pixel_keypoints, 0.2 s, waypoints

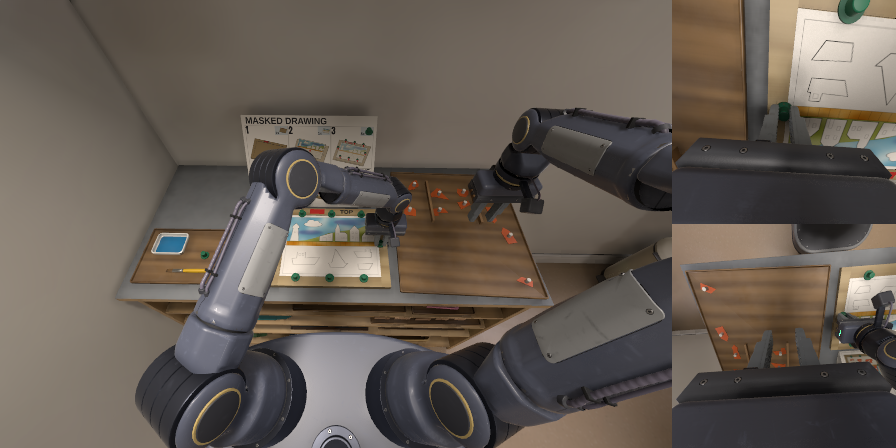R 328 -19 611, 0 56 83, -100 0 0, 30. L 138 56 845, -1 57 82, -100 -2 1, 14. Base. Head 0 56. Camera 768, 0 -56 -83

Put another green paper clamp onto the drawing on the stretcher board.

R672430500655486500633486500 L549492499537525500551525500 B500501500 E504499
